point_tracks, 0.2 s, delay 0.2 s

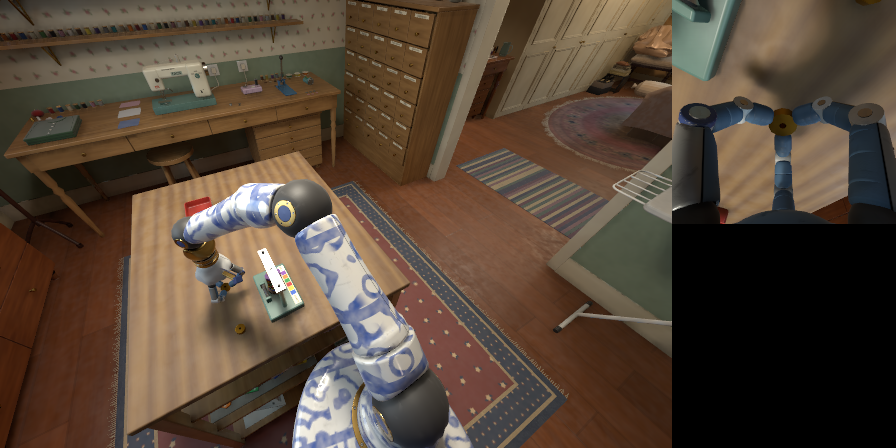R -329 194 759, 1 69 72, -84 40 -38, 21, tips 0 -20 131, 16 8 132, -16 8 132. Base. Camera 720, 0 -70 -72
0: (210.5, 264.7, 0.673)
1: (231.8, 284.5, 0.767)
2: (218.0, 291.3, 0.751)
3: (0.000, -0.020, 0.131)
4: (0.016, 0.008, 0.132)
5: (-0.016, 0.008, 0.132)
base: (0.000, 0.000, 0.000)

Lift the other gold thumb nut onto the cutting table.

0: (212.4, 266.6, 0.680)
1: (230.6, 287.4, 0.770)
2: (221.7, 291.4, 0.761)
3: (0.000, -0.011, 0.126)
4: (0.004, 0.003, 0.124)
5: (-0.005, 0.001, 0.124)
